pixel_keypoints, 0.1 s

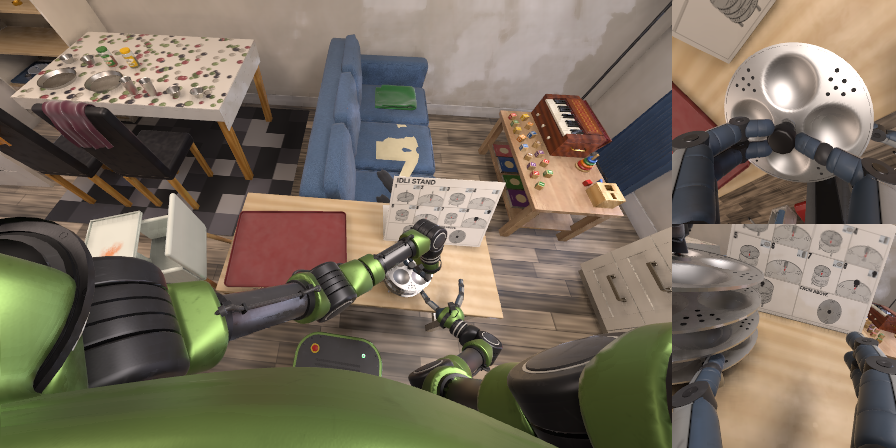R 396 240 938, 2 -70 72, 95 -21 -23, 126, tips 0 -75 146, 12 74 147, -12 74 147. L 272 154 901, -15 31 94, 61 78 -16, 18, tips 0 17 128, 12 -17 130, -12 -18 130. Base. Camera 1006, 0 -49 -87

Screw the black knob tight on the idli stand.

R611639504582598506622589502t500497498 L585555498574566501573556501t500487492i500510495m500510495 B500500500
